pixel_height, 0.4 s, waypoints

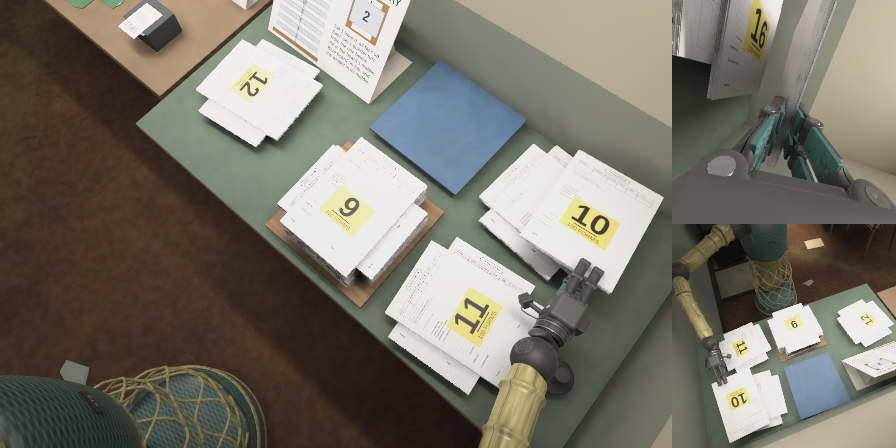R 461 1006 256, 62 13 77, 8 -99 11, 11. Base. Camera 1160, -6 93 35, 100 7 0

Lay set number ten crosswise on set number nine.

R542237191503467499489 B500500500
